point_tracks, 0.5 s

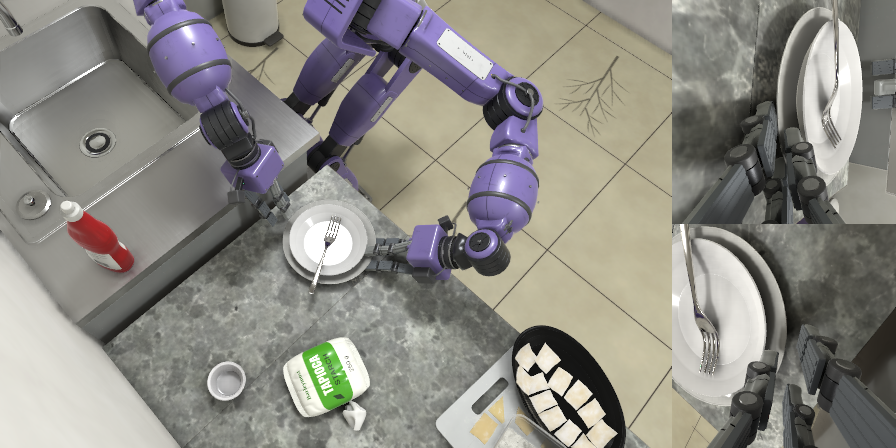R -117 -32 1112, 32 58 75, -83 -22 52, 12. L 81 61 1112, -79 4 62, -54 -52 -66, 2. Camera 1044, 3 -44 -90
0: (255.0, 171.2, 1.022)
1: (285.9, 209.6, 1.104)
2: (274.0, 206.5, 1.121)
10: (423.9, 251.6, 1.039)
11: (370.8, 249.2, 1.105)
12: (376.0, 254.3, 1.120)

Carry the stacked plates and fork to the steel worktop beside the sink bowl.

0: (263.2, 181.8, 1.045)
1: (292.9, 218.6, 1.126)
2: (281.2, 215.4, 1.143)
10: (423.9, 251.5, 1.039)
11: (371.0, 249.4, 1.106)
12: (375.7, 254.0, 1.119)
